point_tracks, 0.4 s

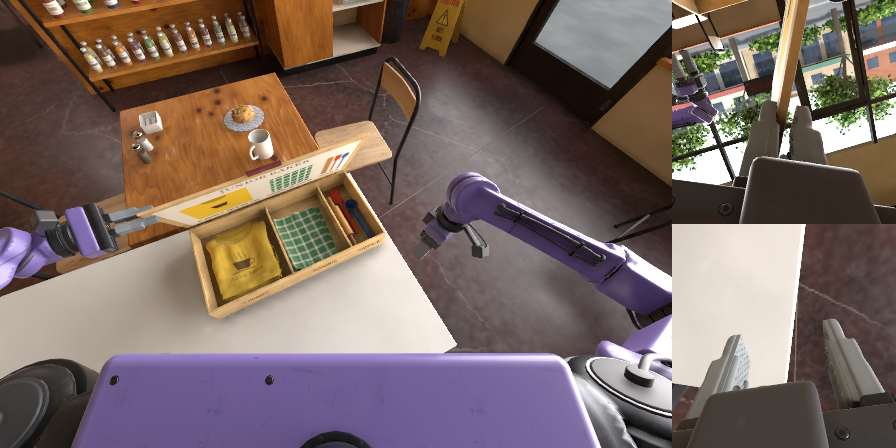R 233 58 672, -13 54 84, 76 -49 43, 60. L -404 -19 565, 81 -34 48, -40 -92 2, 13. Base. Head 0 60. Camera 776, 0 -50 -87
0: (448.3, 220.3, 0.572)
1: (415.8, 254.0, 0.655)
2: (434.8, 237.7, 0.689)
10: (77.6, 234.3, 0.507)
11: (145.6, 207.2, 0.565)
12: (151.5, 221.2, 0.564)
base: (0.000, 0.000, 0.000)
head: (-0.001, 1.052)

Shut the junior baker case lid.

0: (448.3, 220.2, 0.572)
1: (415.8, 253.9, 0.655)
2: (434.8, 237.6, 0.689)
10: (90.1, 258.3, 0.515)
11: (153.9, 226.6, 0.565)
12: (161.0, 240.5, 0.570)
head: (-0.001, 1.049)
